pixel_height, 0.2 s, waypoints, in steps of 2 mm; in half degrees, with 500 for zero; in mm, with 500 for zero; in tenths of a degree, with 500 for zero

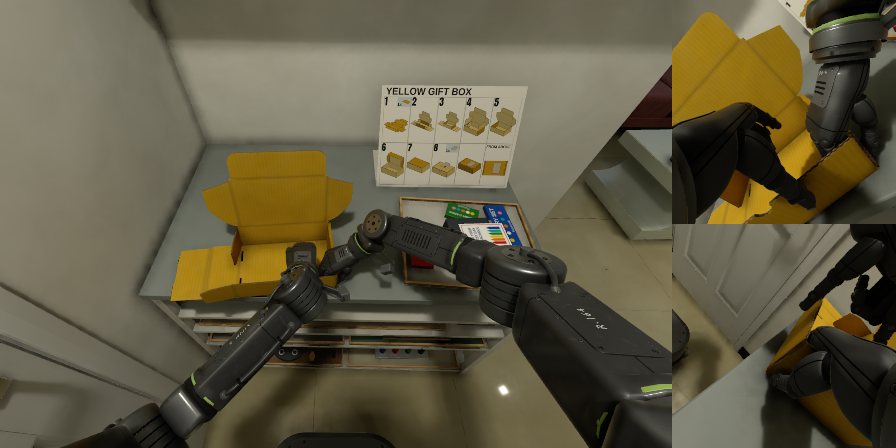R -1 684 370, -7 100 -2, -97 -8 -21, 4, tips 15 35 104, 18 51 104, 3 51 104, -11 50 101, -23 49 91. L -64 609 372, -7 95 30, 5 31 -95, 61, tips 12 10 103, 13 -89 104, 5 -36 62, -8 -34 55, -18 -33 50. Base. Camera 1458, 0 78 63, 100 0 0

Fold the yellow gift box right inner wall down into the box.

R335282382499500500496t501523489i500490497m500496499r500499500l500499500 L308263424500500500501t500500500i500500500m501500500r500500500l500500500 B500500500
